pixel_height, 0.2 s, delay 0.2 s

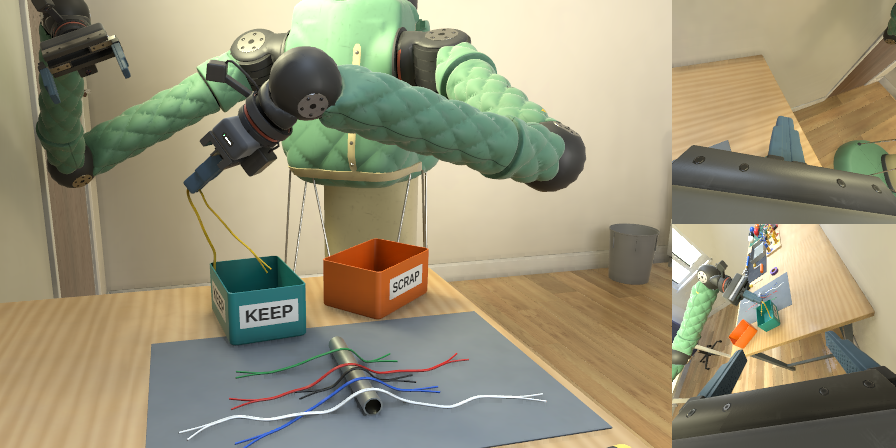R -411 46 1112, 43 55 -72, -90 33 -28, 110. L -188 167 862, -73 63 26, 34 0 94, 0. Camera 352, 0 25 97, 100 0 0

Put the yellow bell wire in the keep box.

R089081306500500500500 L212230119494499481501
